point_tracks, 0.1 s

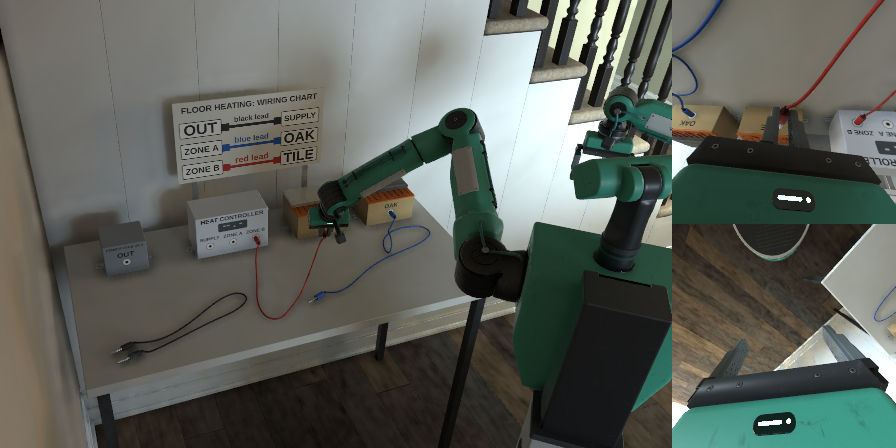R 676 -117 1733, -6 83 56, -96 -20 20, 110. L -33 24 1952, -13 44 89, -98 5 -17, 13. Base. Camera 1226, 6 -83 -56
0: (609.2, 136.2, 1.666)
1: (622.0, 182.7, 1.720)
2: (570.0, 173.1, 1.746)
10: (328.6, 212.3, 1.846)
11: (317.9, 231.5, 1.949)
12: (329.2, 230.9, 1.955)
base: (0.000, 0.000, 0.000)

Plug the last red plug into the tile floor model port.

0: (609.3, 136.1, 1.666)
1: (622.0, 182.6, 1.721)
2: (570.1, 173.0, 1.747)
10: (341.1, 208.7, 1.892)
11: (329.6, 227.7, 1.994)
12: (336.1, 227.0, 2.000)
